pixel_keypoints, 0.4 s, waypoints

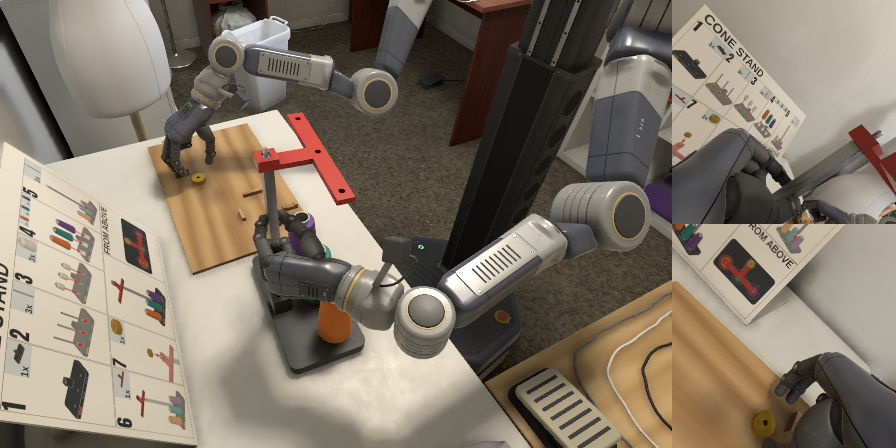R -300 -128 945, -3 69 72, -81 40 -43, 44, tips 15 17 124, 24 77 126, 6 76 125, -10 40 66, -22 39 59. L -84 -5 600, -39 -67 63, 92 -26 29, 1, tips 16 -36 124, 16 -58 125, 7 -45 63, -10 -43 56, -22 -42 51. Base. Camera 663, 3 -69 -72

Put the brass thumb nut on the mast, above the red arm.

R350358527375420525347435526t500500500i500500500m500500500r500500500l500500499 L468597505444494504432499506t497471487i506530485m500500500r500501500l500500500 B500500500
